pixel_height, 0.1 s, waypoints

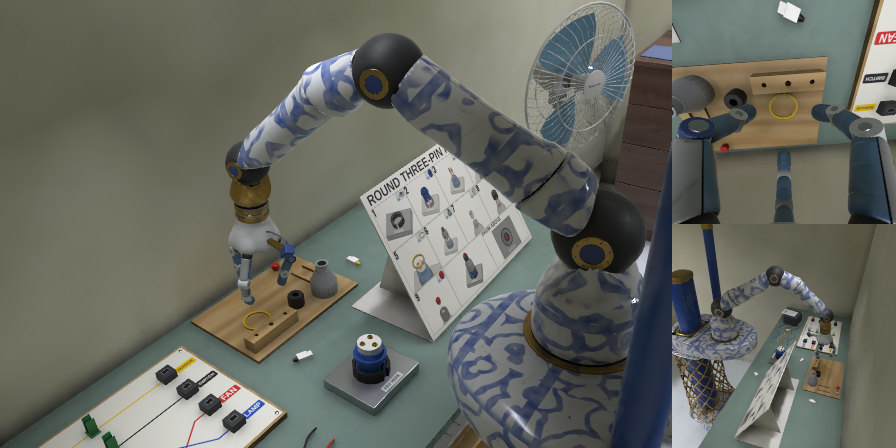R -203 684 954, -8 100 3, -96 -7 -27, 71, tips 0 -44 147, 38 22 147, -38 22 146. Base. Camera 795, -4 51 86, 100 8 0

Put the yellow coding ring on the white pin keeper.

R253296070500500500499t500500500i500499500m501500500 B500500500
